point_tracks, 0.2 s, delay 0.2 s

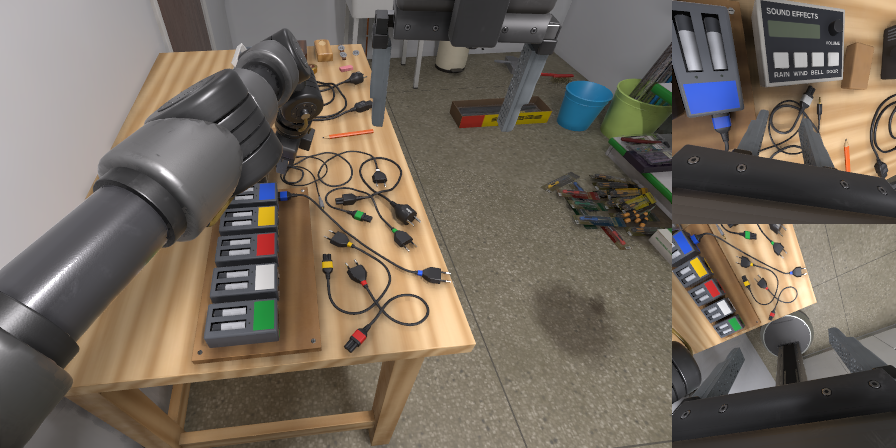R 101 -105 351, 0 68 73, 100 5 -5, 110. L -111 -140 805, -23 37 90, 20 -89 42, 40. Camera 573, 0 -68 -73
0: (477.6, -40.7, 0.263)
1: (372.8, 109.2, 0.354)
2: (512.1, 114.5, 0.348)
10: (290.6, 124.5, 0.697)
11: (287.3, 147.0, 0.818)
12: (280.0, 169.7, 0.793)

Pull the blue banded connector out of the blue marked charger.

0: (476.0, -40.6, 0.263)
1: (371.8, 109.2, 0.354)
2: (510.9, 114.5, 0.348)
10: (305.5, 126.9, 0.654)
11: (288.1, 160.6, 0.762)
12: (288.5, 183.1, 0.729)
